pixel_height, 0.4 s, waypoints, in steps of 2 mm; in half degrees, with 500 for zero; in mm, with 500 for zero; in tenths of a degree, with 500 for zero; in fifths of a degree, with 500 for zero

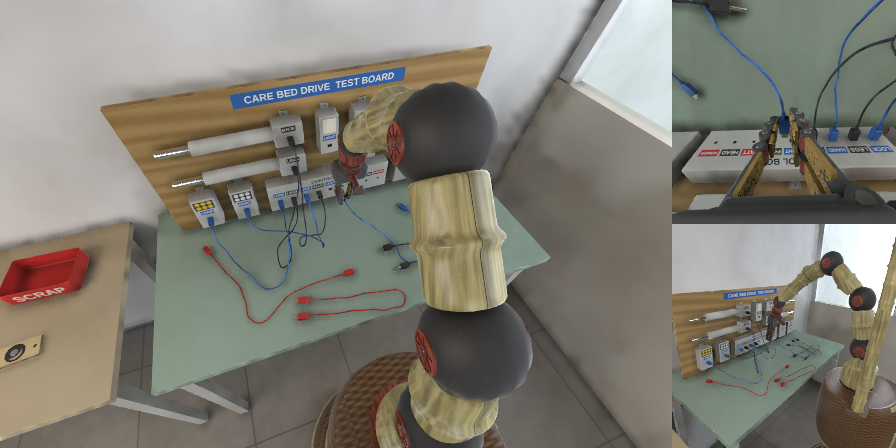R 27 708 671, -7 97 25, -95 1 -32, 17. Base. Head -19 52. Camera 1648, 0 79 61, 100 0 0

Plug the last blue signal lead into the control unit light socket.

R335196453500500501483 B500500500 E500500
